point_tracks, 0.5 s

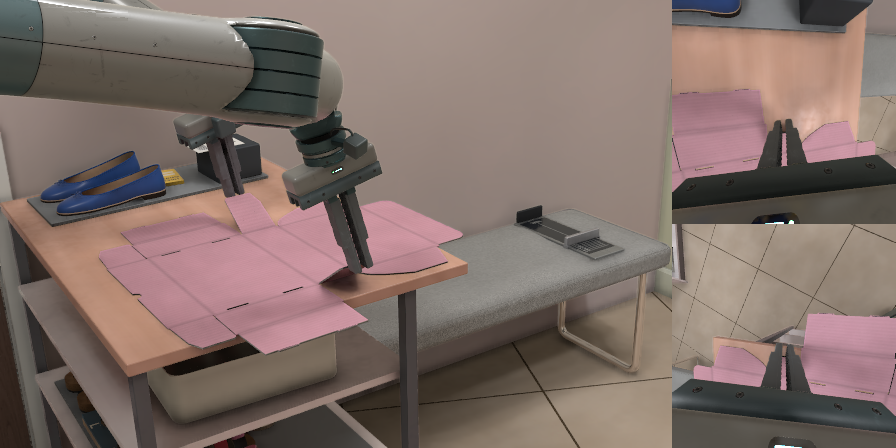R 34 54 1333, 28 88 39, -86 41 -31, 8. L -187 -63 1669, 19 84 51, 77 -45 45, 8. Base. Camera 1331, -5 -93 -36
0: (335.2, 186.3, 1.286)
1: (366.4, 256.0, 1.337)
2: (350.2, 264.1, 1.329)
10: (215.5, 129.9, 1.607)
11: (238.6, 185.2, 1.675)
12: (226.1, 191.9, 1.663)
base: (0.000, 0.000, 0.000)

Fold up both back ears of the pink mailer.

0: (312.1, 174.1, 1.363)
1: (330.1, 239.7, 1.428)
2: (313.4, 245.6, 1.418)
10: (243.2, 141.8, 1.548)
11: (267.2, 204.5, 1.595)
12: (253.6, 210.5, 1.580)
